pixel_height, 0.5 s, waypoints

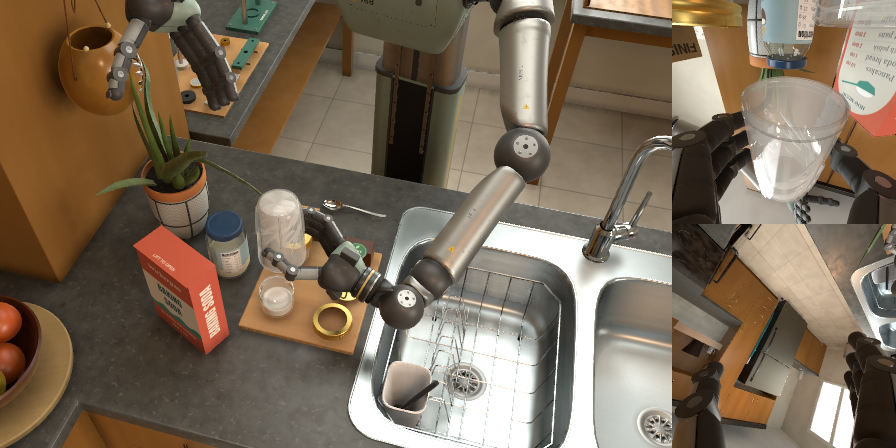R -205 521 698, 14 62 -77, 75 44 49, 126, tips 0 -75 145, 23 74 147, 0 74 147, -23 74 147. L -81 892 778, -84 -24 48, -49 -4 -87, 75, tips 0 52 145, 23 -41 147, 0 -41 147, -23 -40 147. Base. Camera 1062, 0 74 67, 100 0 0

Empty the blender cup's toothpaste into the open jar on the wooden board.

R171090541 L287235170500500500485t500475498i500514499m500514499r500514499 B500500500
